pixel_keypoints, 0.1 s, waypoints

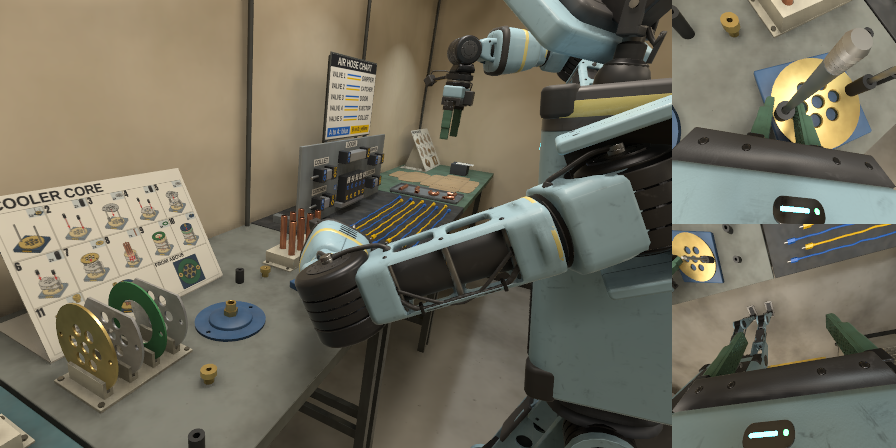R 311 -248 1081, -9 94 32, 46 -25 85, 110. L -47 135 966, -26 48 84, 95 -3 31, 27. Base. Camera 493, 9 -94 -32

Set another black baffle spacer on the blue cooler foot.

R620295500606366500616362500 L492551499490580501470582498 B500500500
